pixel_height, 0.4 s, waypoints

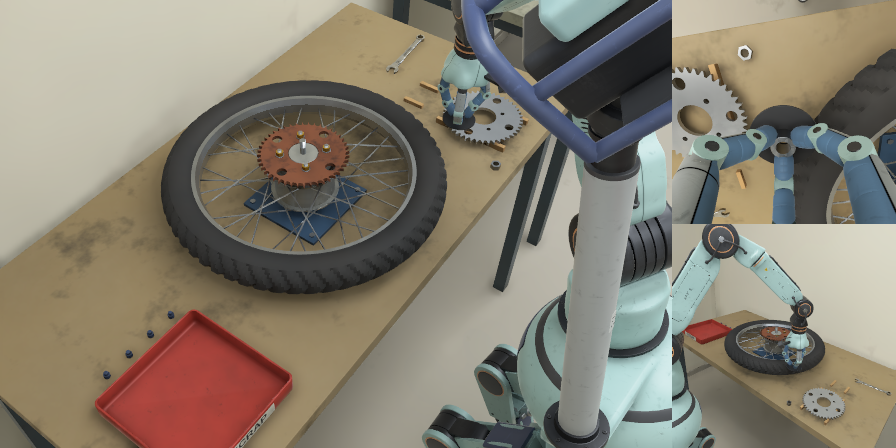R 240 941 1116, 0 100 1, -97 0 -26, 15, tips 0 -16 147, 13 8 146, -14 8 146. Base. Camera 1083, -1 75 66, 100 1 0

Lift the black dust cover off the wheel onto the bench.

R461142058500497500485t500514493i486492492m514488491 B500500500
